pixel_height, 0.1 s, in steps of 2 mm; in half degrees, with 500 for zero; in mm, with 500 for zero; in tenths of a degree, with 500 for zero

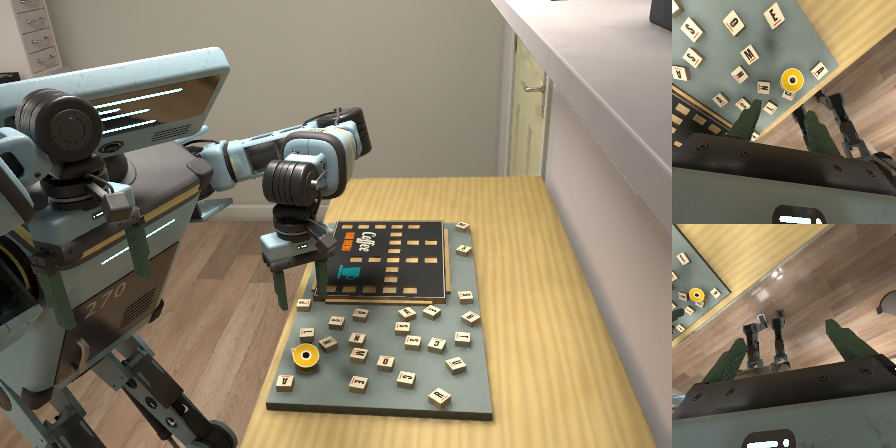R -306 370 618, 0 100 0, -47 0 -88, 110. L -97 555 868, -1 100 -1, -91 -1 -42, 61. Base. Camera 1505, -3 44 90, 100 7 0

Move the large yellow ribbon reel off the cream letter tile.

R105290568 L301321455499513500500 B500500500
